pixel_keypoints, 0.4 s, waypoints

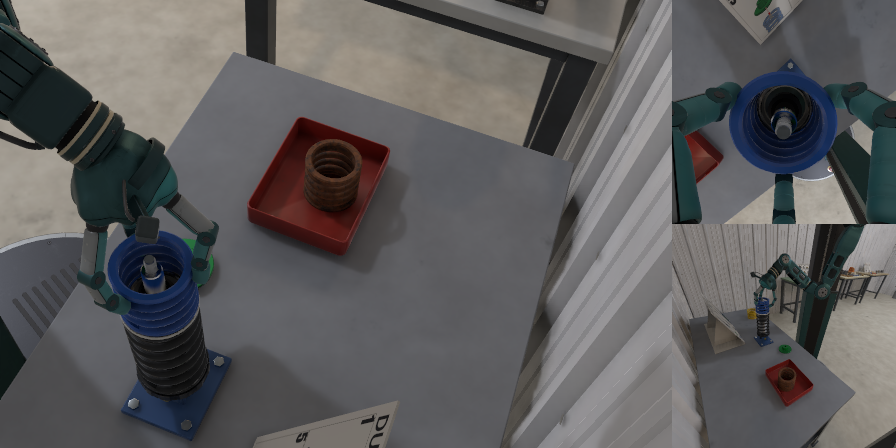R -186 49 796, 9 77 63, -99 3 11, 78, tips 0 -48 152, 39 22 153, -43 25 152. Base. Camera 986, 7 -57 -82

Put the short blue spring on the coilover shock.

R280398470365546472261551474t500494500i506503500m495503500 B500500500
